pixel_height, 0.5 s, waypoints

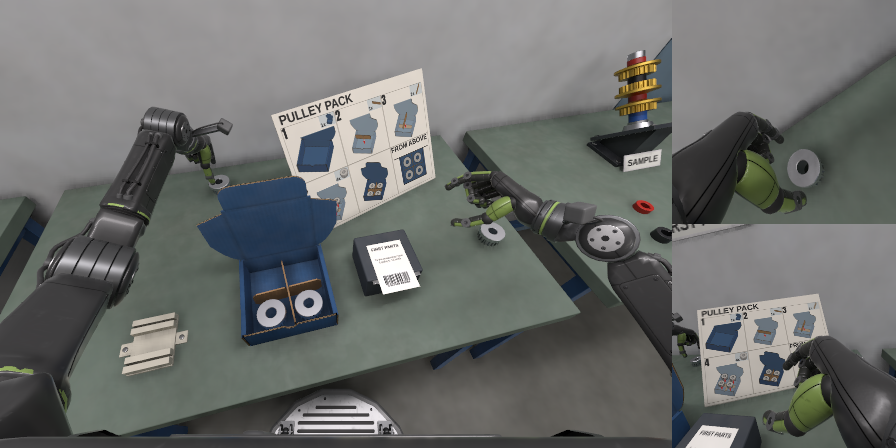R 232 402 369, -77 60 20, -2 -35 94, 39, tips 15 9 124, 15 84 125, 6 44 74, -10 40 66, -21 39 59. L -337 503 586, 1 100 0, 24 0 -97, 47, tips 15 -5 124, 15 -89 125, 6 -44 74, -10 -40 66, -21 -39 59. Base. Head 0 52. Camera 580, 0 78 62, 100 0 0

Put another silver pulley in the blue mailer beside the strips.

R454202178t500500500i500500500m500500500r500500500l500500500 L217180034500500500502t500502500i500499500m500500500r500500500l500500500 B500500500
